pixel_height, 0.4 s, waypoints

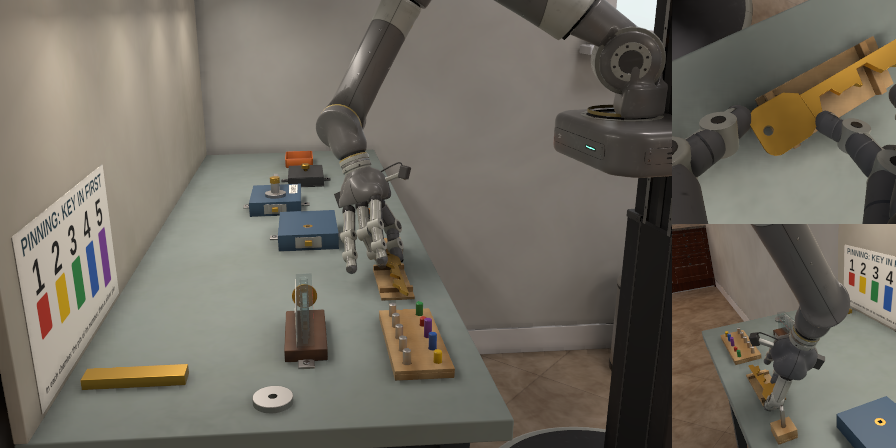R 89 468 1290, 30 87 -38, -47 -21 -86, 54, tips 0 -40 176, 30 95 176, 0 37 177, -30 104 172. Base. Camera 504, -1 30 95, 100 3 0

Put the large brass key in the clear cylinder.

R389249043500498536486t500520495i500501500m500471492r500499500
